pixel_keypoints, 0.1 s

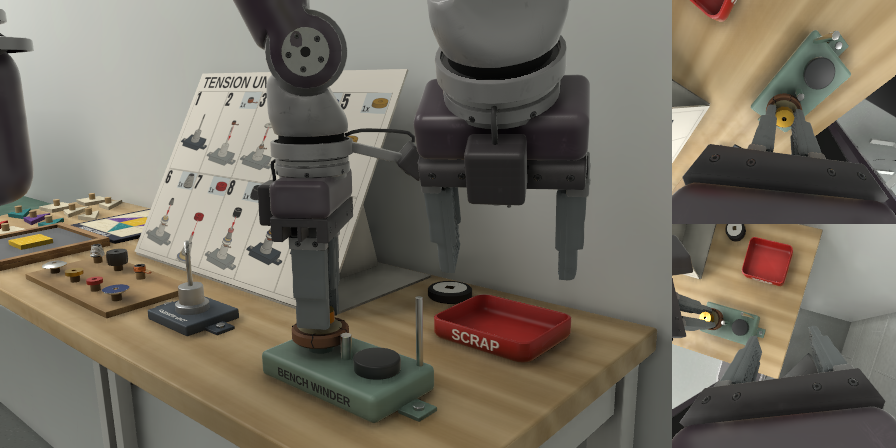R 117 18 468, 19 75 64, 95 4 -32, 68. L -16 75 615, 3 97 23, -24 23 -94, 24. Base. Camera 280, -4 -97 -24

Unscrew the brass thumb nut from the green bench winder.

R663313499 L477427498479630516484618480 B500500500
